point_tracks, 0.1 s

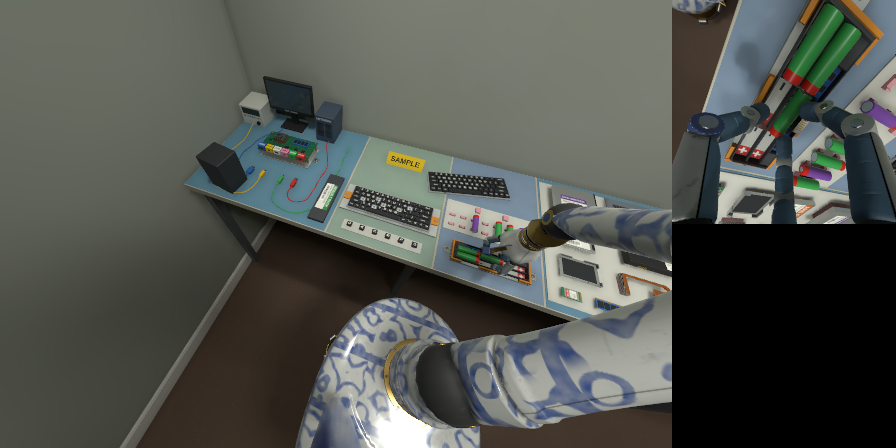R 469 100 700, 5 42 91, 34 -86 37, 35, tips 0 -24 147, 22 13 147, -23 13 148. Camera 691, 0 -53 -85
0: (521.9, 243.1, 0.591)
1: (494.1, 265.7, 0.690)
2: (495.8, 248.6, 0.711)
3: (0.000, -0.024, 0.147)
4: (0.022, 0.013, 0.147)
5: (-0.023, 0.013, 0.148)

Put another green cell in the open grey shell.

0: (524.3, 236.4, 0.589)
1: (497.9, 261.2, 0.685)
2: (496.6, 244.0, 0.708)
3: (0.000, -0.025, 0.146)
4: (0.021, 0.012, 0.147)
5: (-0.022, 0.012, 0.147)
